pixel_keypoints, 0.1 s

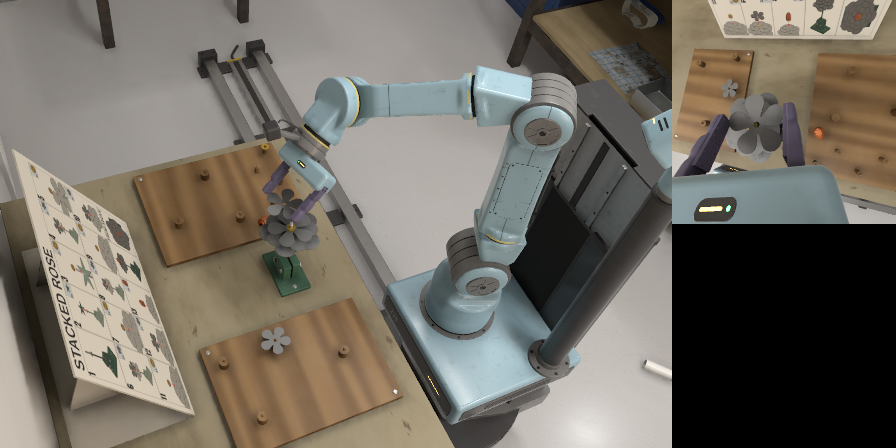R -110 -60 1278, -64 75 14, -66 -63 40, 64. Camera 1166, 11 -60 -79

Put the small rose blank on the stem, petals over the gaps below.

R485386502456487503428448500
